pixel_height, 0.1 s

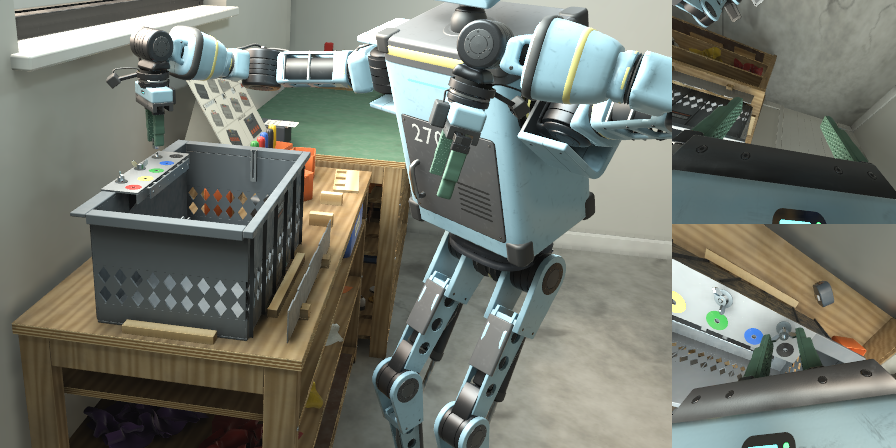R -386 419 1580, 0 100 3, -55 -3 84, 33. L 181 320 1058, -21 98 1, -3 0 -100, 110. Base. Camera 703, 2 36 93, 100 -5 0

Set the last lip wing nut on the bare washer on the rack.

R155139280498500499487 L441177383 B500500500
